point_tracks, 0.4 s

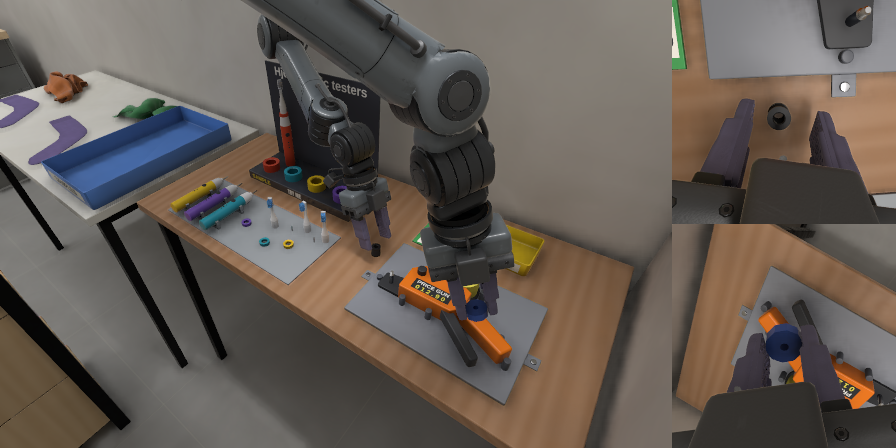R 184 106 508, 31 80 51, -95 22 22, 28. L 84 30 825, 25 88 40, -77 43 -46, 47. Base. Camera 606, -4 -77 -64
0: (461.5, 231.1, 0.446)
1: (492.7, 299.5, 0.503)
2: (455.8, 305.9, 0.513)
10: (361.6, 185.4, 0.777)
11: (362.7, 243.9, 0.810)
12: (385.2, 229.9, 0.841)
base: (0.000, 0.000, 0.000)

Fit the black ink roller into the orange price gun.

0: (461.6, 231.0, 0.446)
1: (488.9, 300.1, 0.504)
2: (459.6, 305.1, 0.512)
10: (361.9, 185.8, 0.779)
11: (363.0, 244.1, 0.811)
12: (385.5, 230.1, 0.842)
